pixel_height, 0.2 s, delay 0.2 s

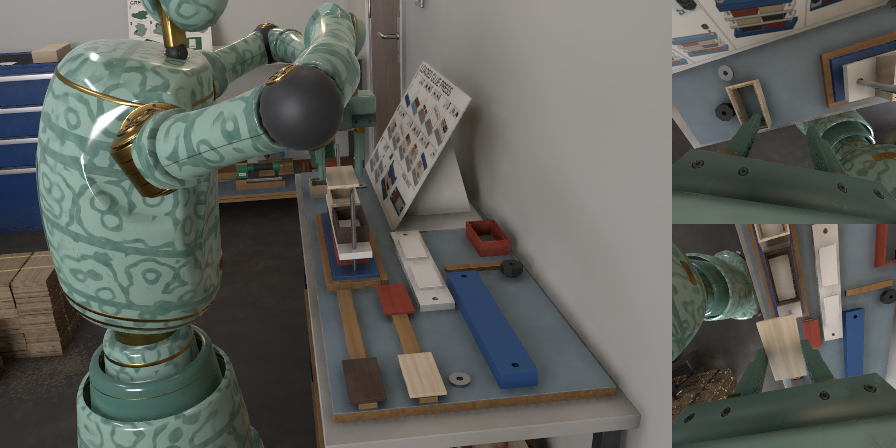R -9 344 1024, 0 100 0, 100 0 9, 47. L -49 447 1424, 0 100 0, -40 0 -92, 63. Base. Camera 572, -2 39 92, 100 5 0

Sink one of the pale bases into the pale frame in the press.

R340158215501500500493 L319154115501467500500 B500500500
